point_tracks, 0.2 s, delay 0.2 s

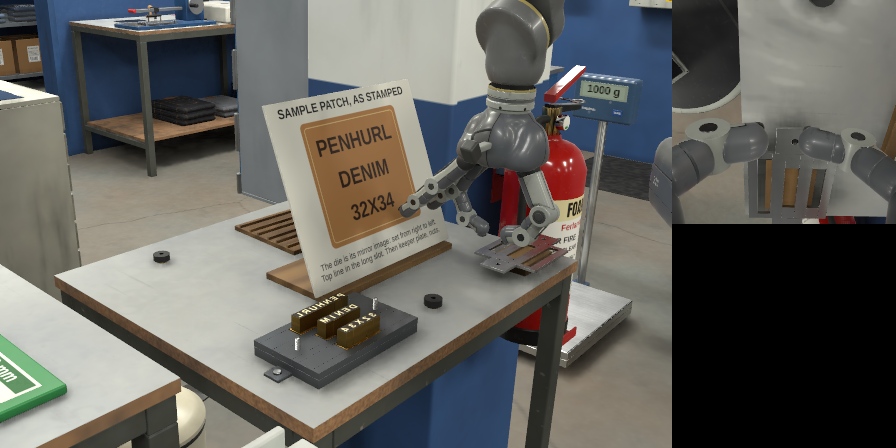R 214 17 996, -3 93 37, -74 -27 62, 19, tips 0 -23 158, 30 125 157, 0 20 160, -30 122 159. Base. Camera 446, 1 -94 -35
0: (503.3, 149.6, 0.952)
1: (505.6, 239.5, 0.984)
2: (480.2, 231.3, 1.008)
3: (0.000, -0.023, 0.158)
4: (0.030, 0.125, 0.157)
5: (0.000, 0.020, 0.160)
6: (-0.030, 0.122, 0.159)
base: (0.000, 0.000, 0.000)

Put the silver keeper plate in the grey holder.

0: (530.4, 136.8, 1.014)
1: (532.3, 221.5, 1.047)
2: (507.6, 214.2, 1.071)
6: (-0.030, 0.126, 0.156)
